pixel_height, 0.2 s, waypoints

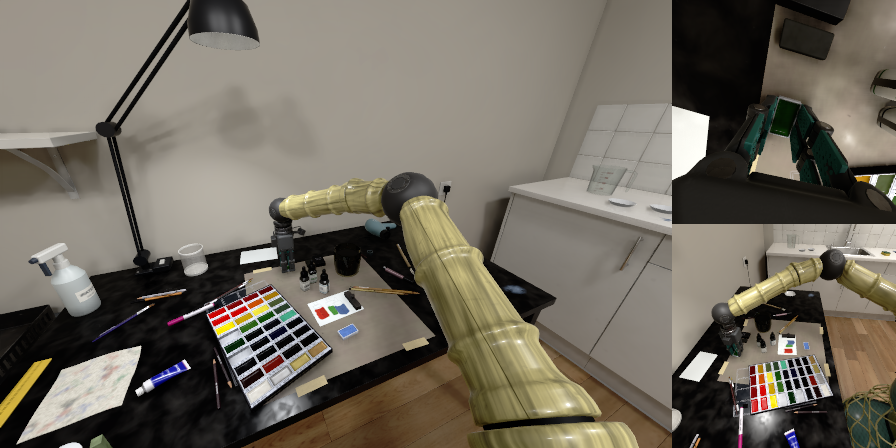R -190 538 792, 0 100 0, 32 0 -95, 29. Base. Camera 561, 0 42 91, 100 0 0

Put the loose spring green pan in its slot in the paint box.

R286263028500500500496 B500500500
